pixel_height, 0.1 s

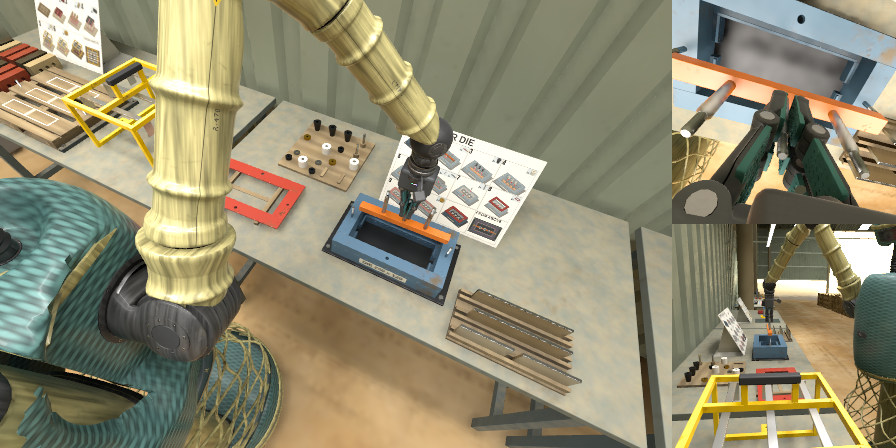R 227 646 509, 3 100 -2, 90 -4 -43, 6. Base. Camera 863, 4 82 57, 100 -5 0

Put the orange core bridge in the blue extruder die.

R406211200500500500494 B500500500
